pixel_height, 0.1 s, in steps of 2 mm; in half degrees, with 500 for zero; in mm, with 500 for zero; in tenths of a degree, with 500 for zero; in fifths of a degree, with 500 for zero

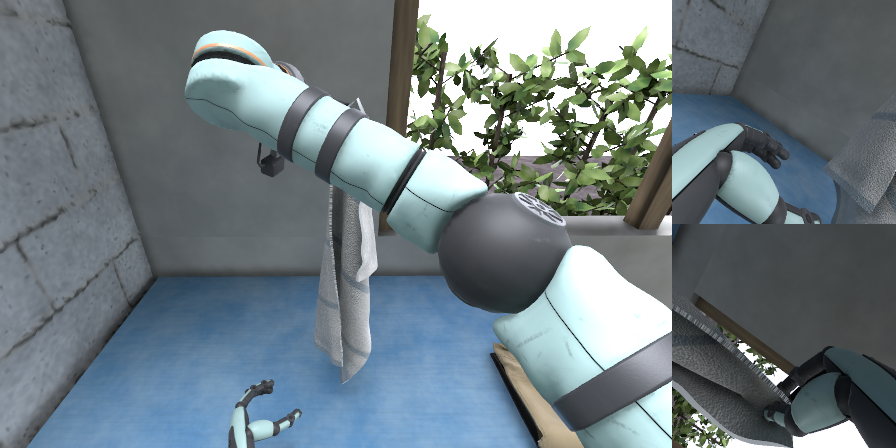R 21 83 493, 91 24 34, -35 0 94, 0, tips 15 32 104, 18 43 104, 3 38 105. L -93 517 338, 66 27 70, 73 0 -68, 59, tips 13 -4 105, 18 -75 105, 3 -75 105. Base. Head 0 26. Camera 1500, 0 47 88, 100 0 0

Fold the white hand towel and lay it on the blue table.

R346117707499505501500t505540474i498476485m501486491 L279402490500497500502t500500500i500499500m500499500 B500500500
